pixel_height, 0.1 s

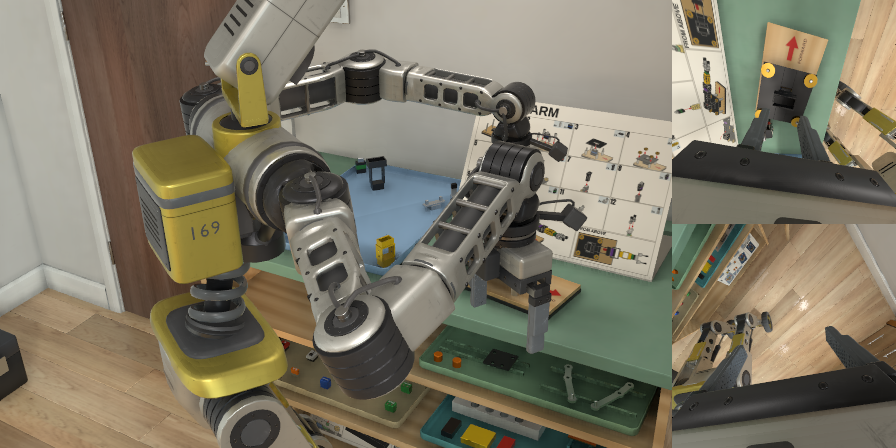R 182 627 912, 0 100 0, 44 0 -90, 110. L 274 718 1385, 0 100 0, -67 0 -74, 40. Base. Camera 876, -3 46 89, 100 6 0

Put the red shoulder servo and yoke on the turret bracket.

R505318249 L502211152500494500521
